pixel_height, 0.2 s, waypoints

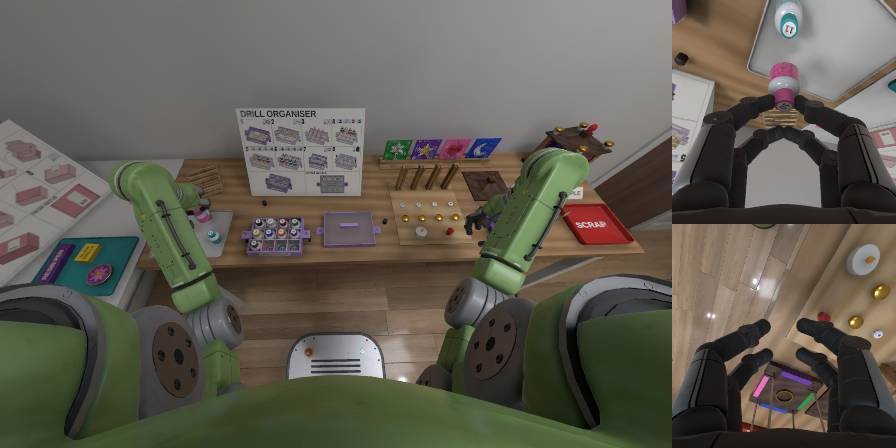R 418 566 314, 0 100 0, -50 0 87, 26, tips 18 -21 146, 18 21 147, -18 21 147, -18 -21 147. L -424 539 399, -23 87 44, -89 -1 -46, 15, tips 18 16 146, 18 -15 146, -18 -5 143, -18 6 143. Base. Camera 685, 0 85 53, 100 0 0

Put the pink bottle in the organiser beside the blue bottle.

R480234118500500500501t500500501i500501500m500501500r500499500 L214197145500499499485t500488495i500519492m500508496r500491496 B500500500
